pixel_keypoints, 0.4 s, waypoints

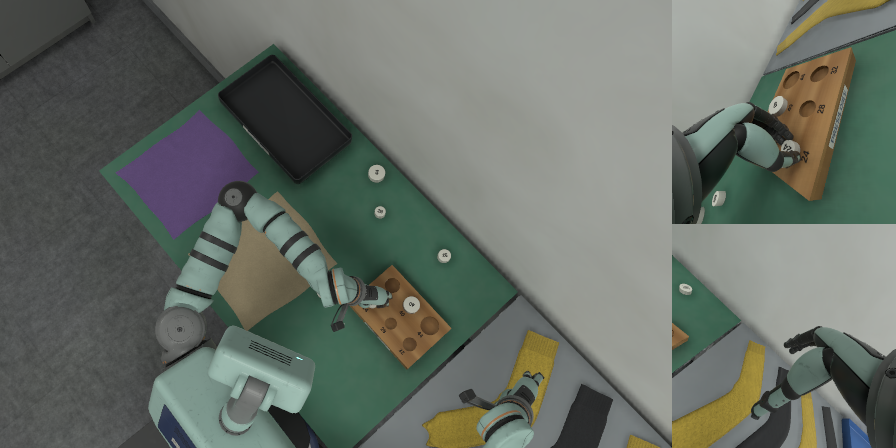R 344 330 1243, -1 31 95, 77 -61 21, 81, tips 13 -10 103, 18 89 104, 3 90 105. L 90 193 1529, -1 32 95, -99 11 -5, 17, tips 12 -24 104, 18 -52 105, 4 -56 105. Base. Camera 1555, 1 -32 -95

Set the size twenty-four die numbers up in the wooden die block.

R692743500655775500692724500t500500500 L539602500526619500546616500t500506500i500493500m500494500
